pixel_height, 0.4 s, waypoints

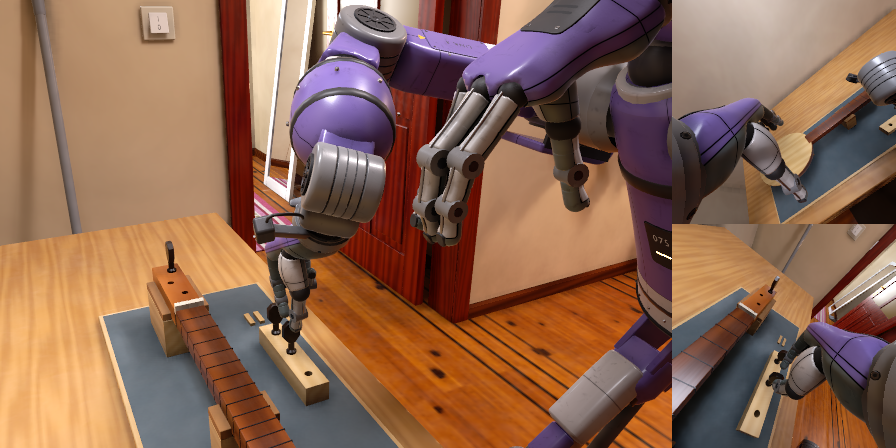R -52 363 631, 0 100 0, -44 0 90, 10, tips 15 29 124, 15 64 126, 6 43 74, -10 40 66. L 114 128 369, 0 100 0, 93 0 37, 96, tips 15 12 123, 21 -106 124, 4 -106 125, -13 -107 122. Base. Camera 452, 0 36 93, 100 -1 0

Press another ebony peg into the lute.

R289324073500499500497t500502501i501495500m500500500r500500499 B500500500
